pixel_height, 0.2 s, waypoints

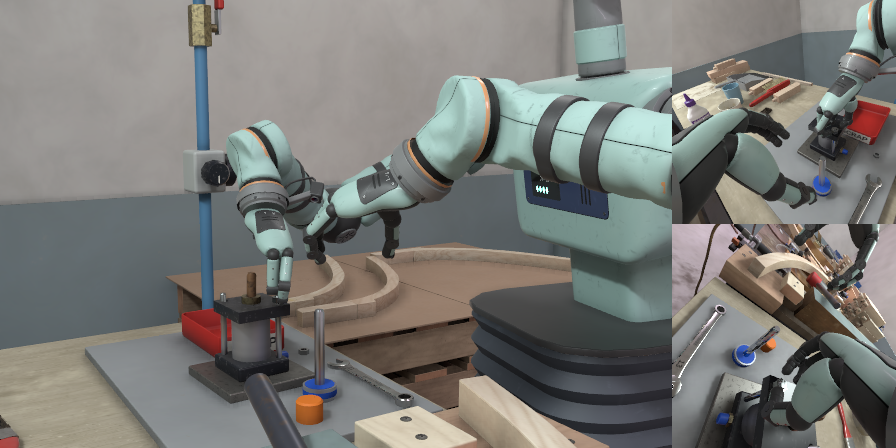R -70 233 889, 0 100 0, 18 0 -98, 10, tips 15 23 90, 15 55 91, 6 36 60. L 19 146 778, -7 82 57, 99 0 11, 60, tips 12 -3 105, 20 -75 105, 6 -76 105. Base. Camera 346, 0 15 99, 100 0 0

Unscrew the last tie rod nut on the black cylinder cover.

R278302112500583500493t500505501i500495500m500500501 L353248200500499500501t500499500i500500500m500500500 B500500500
